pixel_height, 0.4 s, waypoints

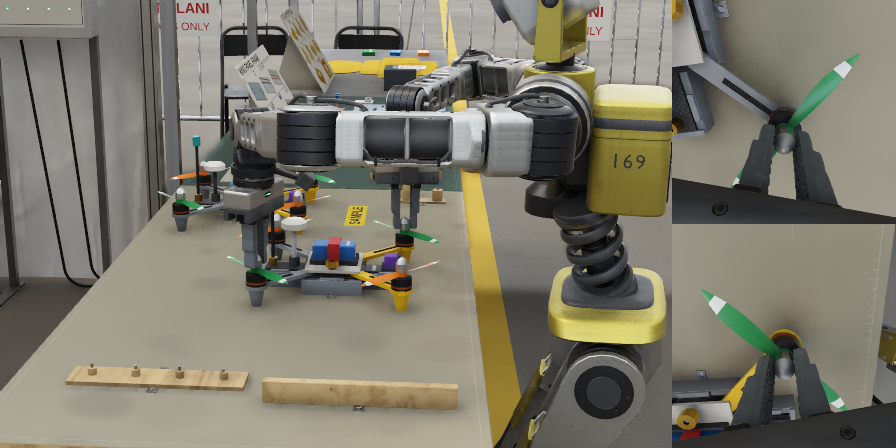R 122 540 1856, 0 100 0, 100 0 8, 19. L -126 540 1646, 0 100 0, -43 0 -90, 18. Base. Camera 619, 0 28 96, 100 0 0

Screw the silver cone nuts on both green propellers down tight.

R403220080500501500515 L255257080500502500516 B500500500
